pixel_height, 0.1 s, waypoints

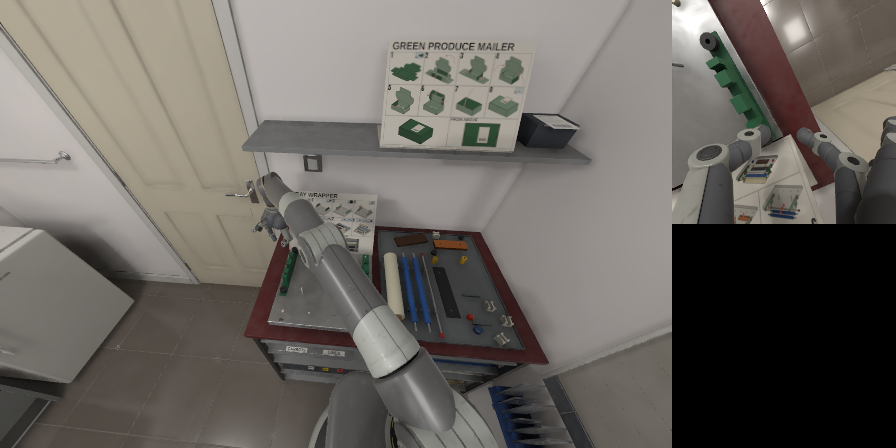R -254 740 667, -7 100 -5, -82 -3 58, 35, tips 0 -30 176, 30 124 157, 0 28 178, -30 125 157. Base. Camera 891, 0 69 72, 100 0 0

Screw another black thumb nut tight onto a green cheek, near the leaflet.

R281239147501474499499t500500500i500500500m500499500r500500500 B500500500
